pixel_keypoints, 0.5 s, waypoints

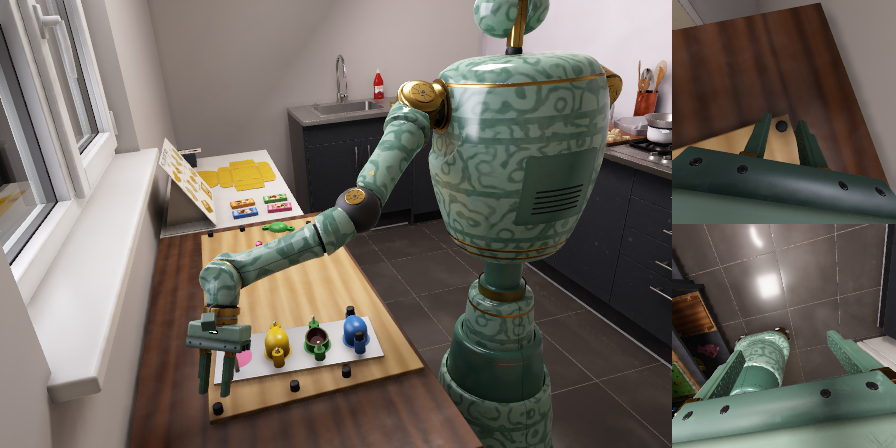R 605 -156 1715, 6 91 40, 96 -16 22, 110. L -227 307 889, -7 99 -9, -97 -4 25, 33. Base. Camera 695, -6 -91 -40

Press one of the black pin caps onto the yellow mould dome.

R668386500 L386668517 B500500500
